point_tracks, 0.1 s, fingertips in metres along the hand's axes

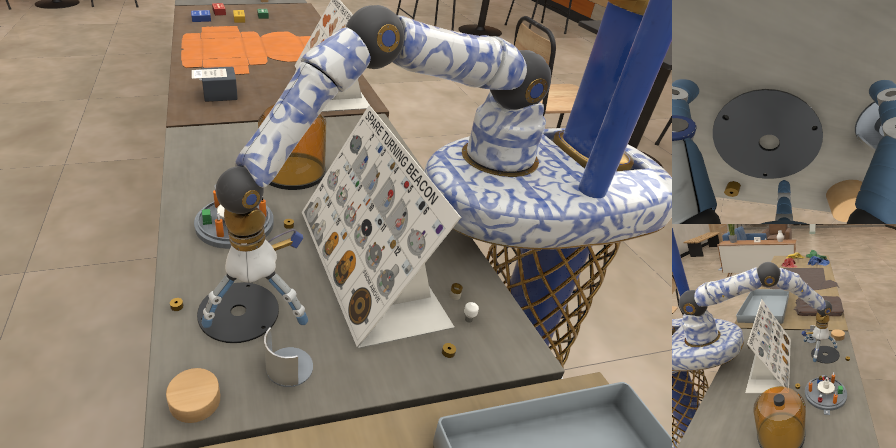R -145 149 954, 2 80 59, 2 59 -80, 142, tips 0 -99 136, 85 50 136, -85 49 136. Base. Camera 722, 4 -80 -60
0: (249.2, 253.2, 0.883)
1: (261.5, 273.4, 1.019)
2: (252.2, 336.2, 0.889)
3 thumb: (0.000, -0.099, 0.136)
4 index: (0.085, 0.050, 0.136)
5 middle: (-0.085, 0.049, 0.136)
base: (0.000, 0.000, 0.000)

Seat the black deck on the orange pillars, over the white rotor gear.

0: (250.5, 256.7, 0.878)
1: (254.5, 277.6, 1.013)
2: (262.8, 339.3, 0.885)
